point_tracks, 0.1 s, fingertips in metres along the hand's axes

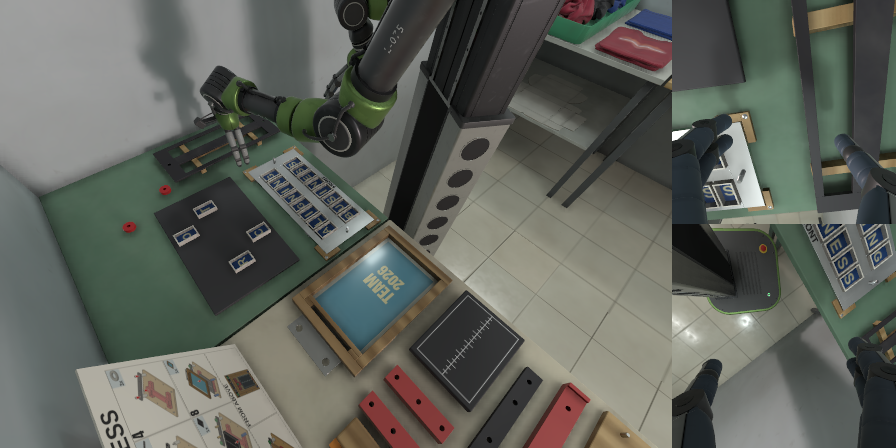R 47 -373 916, -25 60 76, -95 0 -31, 126, tips 0 -75 146, 12 74 147, -12 74 147. L -298 -228 925, -2 59 81, -45 -73 52, 107, tips 0 63 146, 12 -62 147, -12 -62 147. Base. Camera 1534, 4 -59 -81
0: (363.6, 56.4, 0.824)
1: (373.2, 100.3, 0.938)
2: (327.1, 94.0, 0.893)
3 thumb: (0.000, -0.075, 0.146)
4 index: (0.012, 0.074, 0.147)
5 middle: (-0.012, 0.074, 0.147)
10: (224.8, 111.4, 0.828)
11: (229.5, 134.4, 0.957)
12: (241.6, 159.9, 0.892)
13 thumb: (0.000, 0.063, 0.146)
14 index: (0.012, -0.062, 0.147)
15 middle: (-0.012, -0.062, 0.147)
base: (0.000, 0.000, 0.000)

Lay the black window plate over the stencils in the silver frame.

0: (363.5, 56.4, 0.825)
1: (373.1, 100.3, 0.938)
2: (327.0, 94.0, 0.893)
10: (212.2, 104.3, 0.859)
11: (213.7, 128.6, 0.984)
12: (233.7, 150.0, 0.929)
